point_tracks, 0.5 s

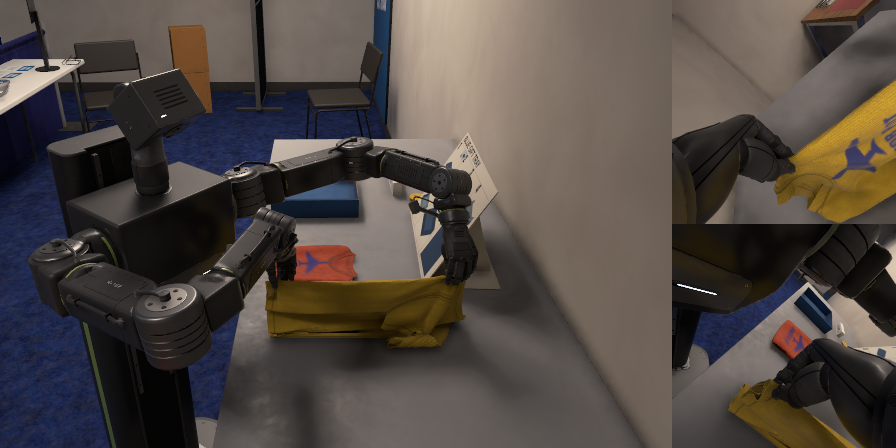R -129 121 1217, 0 89 46, -3 -46 89, 0, tips 11 33 105, 18 42 105, 2 42 105, -10 38 102, -23 40 92. L 241 117 1228, -1 89 46, -13 -46 88, 0, tips 11 -35 105, 18 -42 105, 5 -43 106, -11 -38 102, -23 -40 92. Base. Camera 808, 1 -89 -46
0: (270.2, 230.6, 1.161)
1: (273.0, 283.8, 1.208)
2: (273.6, 278.5, 1.226)
3: (0.011, 0.033, 0.105)
4: (0.018, 0.042, 0.105)
5: (0.002, 0.042, 0.105)
6: (-0.010, 0.038, 0.102)
7: (-0.023, 0.040, 0.092)
10: (455.3, 228.1, 1.173)
11: (447.8, 275.8, 1.237)
12: (450.7, 281.0, 1.220)
13: (0.011, -0.035, 0.105)
14: (0.018, -0.042, 0.105)
15: (0.005, -0.043, 0.106)
16: (-0.011, -0.038, 0.102)
17: (-0.023, -0.040, 0.092)
base: (0.000, 0.000, 0.000)

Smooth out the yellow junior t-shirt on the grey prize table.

0: (269.6, 248.5, 1.152)
1: (272.4, 301.6, 1.198)
2: (273.1, 296.0, 1.216)
3: (0.018, 0.071, 0.080)
4: (0.015, 0.020, 0.093)
5: (0.005, 0.031, 0.099)
10: (456.3, 245.9, 1.163)
11: (448.8, 293.2, 1.227)
12: (451.8, 298.6, 1.209)
13: (0.019, -0.073, 0.080)
14: (0.015, -0.018, 0.092)
15: (0.004, -0.031, 0.099)
